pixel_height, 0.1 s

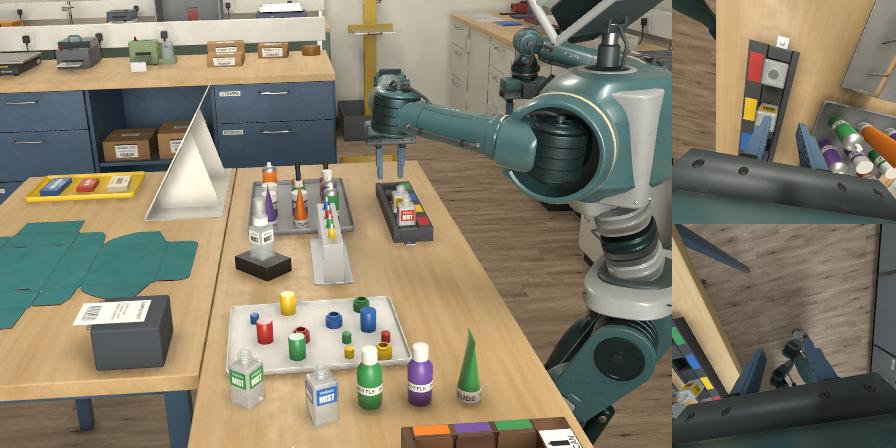R 458 459 1853, 0 100 0, 100 0 7, 52. L 113 516 1660, 0 100 0, -100 0 -7, 35. Base. Camera 650, -1 36 93, 100 2 0

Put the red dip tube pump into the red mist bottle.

R521125191 L373174144500500500497 B500500500
